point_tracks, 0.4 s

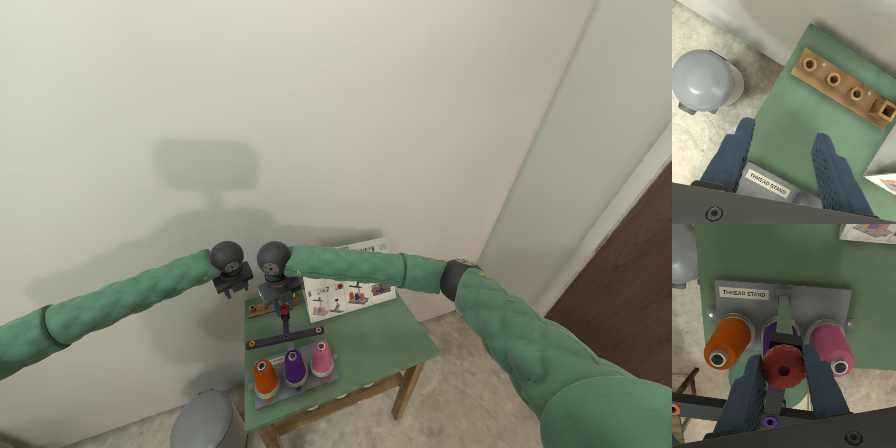R -160 264 695, 0 84 54, 81 -32 50, 31. L -344 234 780, -18 68 71, 80 -32 51, 47. Camera 885, 0 -84 -54
0: (278.0, 280.7, 0.631)
1: (275.7, 312.2, 0.682)
2: (290.7, 303.9, 0.708)
10: (230.9, 271.9, 0.695)
11: (245.9, 285.6, 0.797)
12: (226.2, 294.7, 0.763)

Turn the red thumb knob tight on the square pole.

0: (277.5, 280.6, 0.630)
1: (276.6, 306.4, 0.699)
2: (289.6, 309.6, 0.689)
10: (230.8, 271.9, 0.695)
11: (245.8, 285.6, 0.797)
12: (226.1, 294.8, 0.763)
